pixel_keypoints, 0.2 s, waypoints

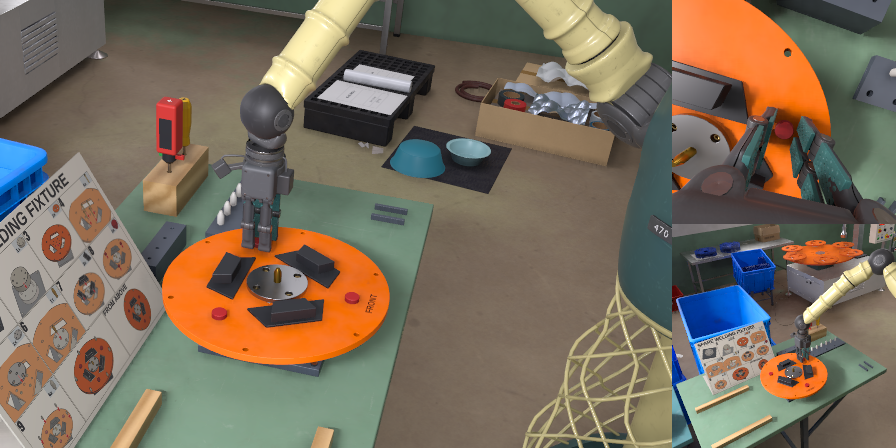R -132 18 1517, -9 86 50, 22 -48 85, 30. Base. Camera 911, 9 -86 -51

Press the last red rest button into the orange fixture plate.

R427422500419525499428503502 B500500500
